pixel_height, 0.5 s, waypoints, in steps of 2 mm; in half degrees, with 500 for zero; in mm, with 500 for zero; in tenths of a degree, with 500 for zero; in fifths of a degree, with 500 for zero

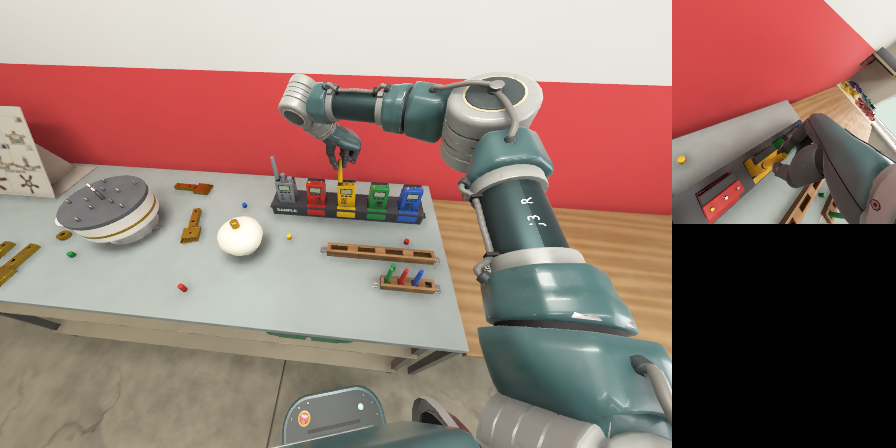R 15 379 535, -3 100 6, 92 0 40, 4, tips 14 31 125, 16 56 127, 6 45 63, -10 43 56, -22 42 51. Base. Head -9 50. Camera 1378, 0 77 64, 100 0 0

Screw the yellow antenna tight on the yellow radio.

R341168491506380509510t500495500i499512499m500499508r500499507l501497507 B500500500
